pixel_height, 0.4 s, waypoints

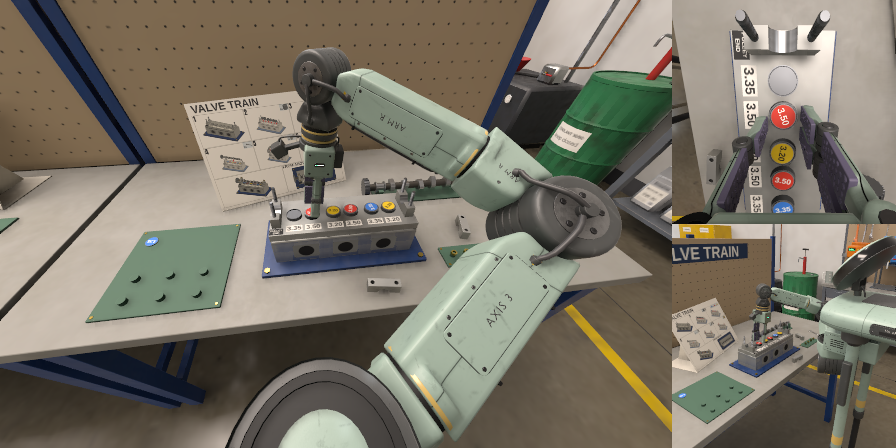R -48 324 393, -12 99 -1, -12 0 99, 37. Base. Head -7 45. Camera 460, 0 70 71, 100 0 0

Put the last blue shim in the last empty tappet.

R291181194500500498500 B500500500 E500500
